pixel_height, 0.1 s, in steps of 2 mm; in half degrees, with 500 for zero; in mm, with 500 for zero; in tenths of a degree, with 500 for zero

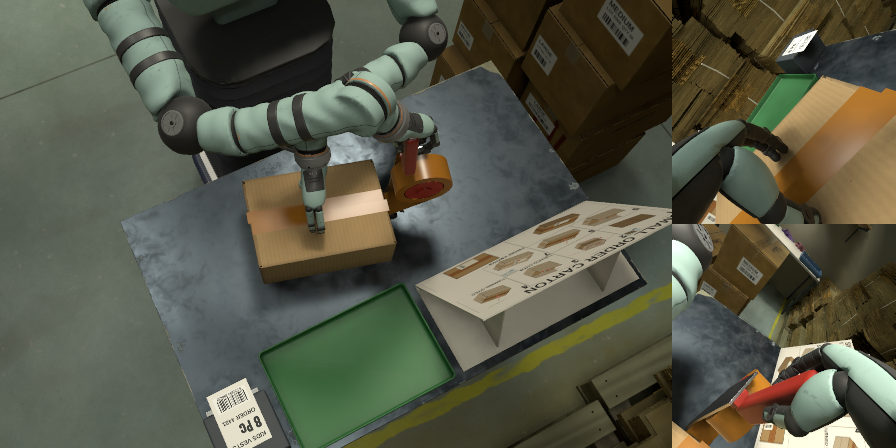R 144 987 540, -3 100 0, 98 3 20, 16, tips 12 26 104, 19 55 105, 2 55 104. L -21 1176 503, 0 100 -1, -19 1 98, 64, tips 13 -1 104, 18 -77 105, 4 -78 105. Base. Camera 2092, 2 93 37, 100 -2 0

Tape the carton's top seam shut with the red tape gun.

R407142560500500502485t507533483i498476489m501487495 L312211454501500500499t499498500i500500500m498497501 B500500500
